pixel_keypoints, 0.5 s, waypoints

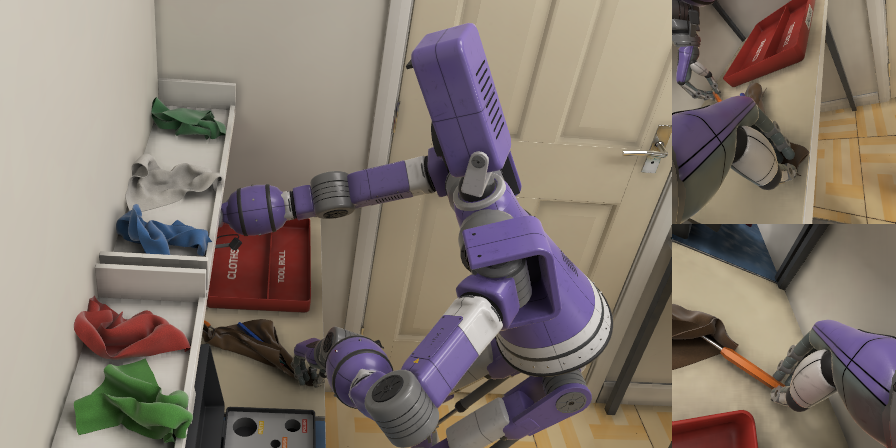R -358 194 1846, -12 83 55, -53 42 -74, 7, tips 16 35 125, 22 57 126, 3 57 125, -13 52 122. L -48 335 1720, -10 80 59, 55 54 -64, 7, tips 14 -35 124, 21 -55 125, 4 -59 125, -13 -51 122. Base. Camera 1305, 9 -80 -59

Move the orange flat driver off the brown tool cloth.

R348561499350619498345626501t499516495i498490496m501497498r500499500 L481668496481736494473721497t501506501i500492501m500495501r500490500 B500501500
